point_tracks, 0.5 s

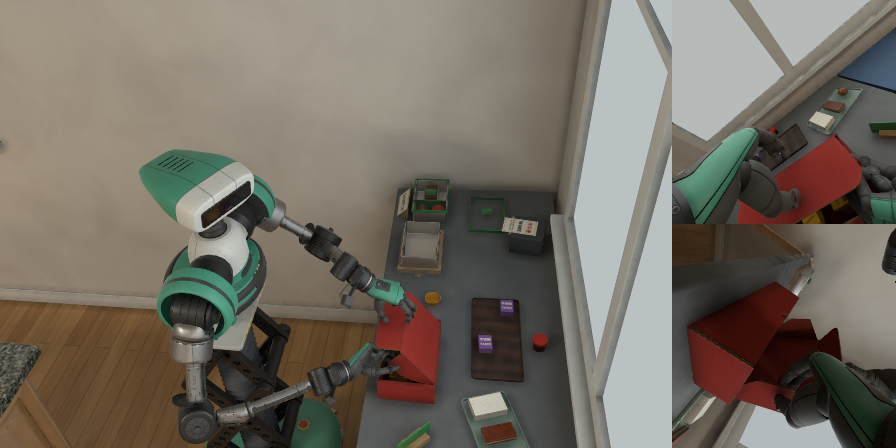R 166 390 1807, 98 14 -12, 18 -64 75, 0, tips 17 42 122, 23 56 125, 5 55 124, -10 43 56, -22 42 51. L 168 263 1820, 26 76 60, -95 8 31, 45, tips 15 -17 124, 23 -76 125, 6 -77 125, -10 -40 66, -21 -39 60. Base. Camera 1607, -10 -76 -64
0: (352.5, 357.5, 1.821)
1: (395.0, 367.5, 1.799)
2: (395.9, 361.7, 1.814)
3: (0.017, 0.042, 0.122)
4: (0.023, 0.056, 0.125)
5: (0.005, 0.055, 0.124)
6: (-0.010, 0.043, 0.056)
7: (-0.022, 0.042, 0.051)
10: (386.4, 287.5, 1.749)
11: (384.1, 318.3, 1.830)
12: (406.9, 317.5, 1.810)
13: (0.015, -0.017, 0.124)
14: (0.023, -0.076, 0.125)
15: (0.006, -0.077, 0.125)
16: (-0.010, -0.040, 0.066)
17: (-0.021, -0.039, 0.060)
base: (0.000, 0.000, 0.000)

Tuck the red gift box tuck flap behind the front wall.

0: (342.0, 359.5, 1.818)
1: (384.1, 371.5, 1.794)
2: (385.5, 363.0, 1.815)
3: (0.017, 0.034, 0.123)
4: (0.023, 0.064, 0.125)
5: (0.005, 0.062, 0.124)
6: (-0.010, 0.042, 0.058)
7: (-0.021, 0.041, 0.052)
10: (386.6, 289.0, 1.752)
11: (384.2, 319.7, 1.834)
12: (407.1, 319.0, 1.814)
13: (0.015, -0.016, 0.124)
16: (-0.010, -0.040, 0.065)
